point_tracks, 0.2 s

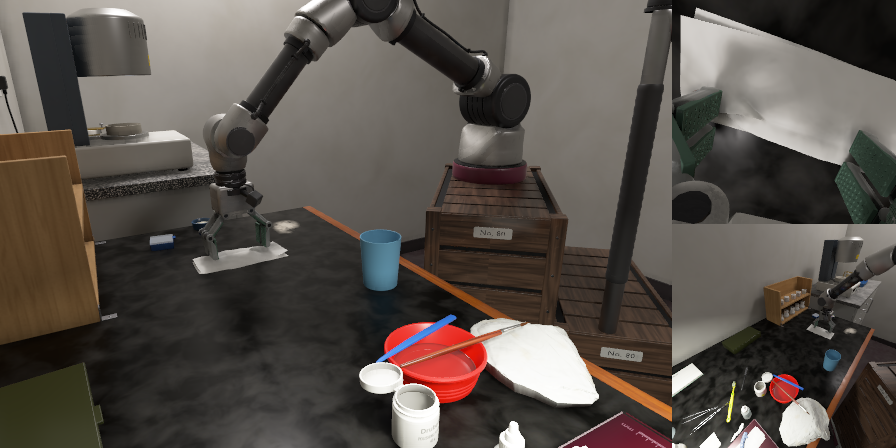R -213 54 1006, 3 95 32, -83 20 -51, 106. Camera 376, -3 -95 -31
0: (231.6, 194.5, 0.967)
1: (263.6, 241.1, 1.039)
2: (209.3, 254.4, 0.974)

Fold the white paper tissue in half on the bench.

0: (230.4, 174.3, 0.950)
1: (263.8, 222.9, 1.021)
2: (207.1, 235.6, 0.955)
